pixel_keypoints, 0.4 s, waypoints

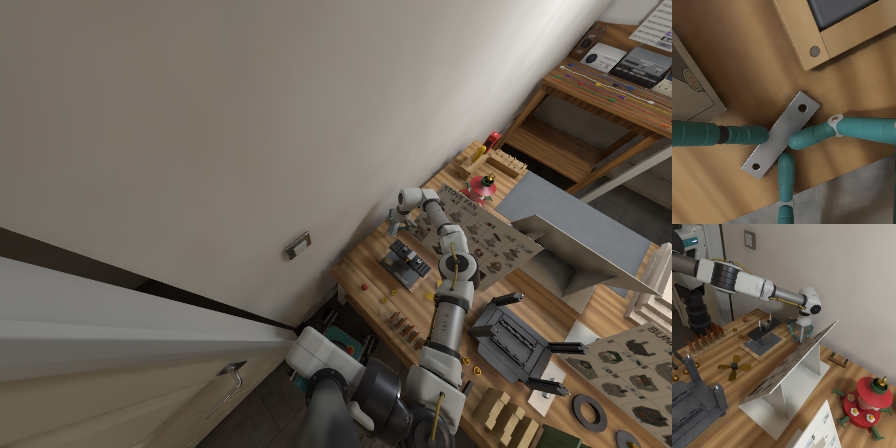R 295 33 1157, 0 47 88, -97 -22 12, 19, tips 0 -22 166, 10 6 165, -11 9 166. Base. Camera 1023, 0 -47 -88

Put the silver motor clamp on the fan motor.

R561491499561510498550506500t500493501i513507502m487506501 B501500500
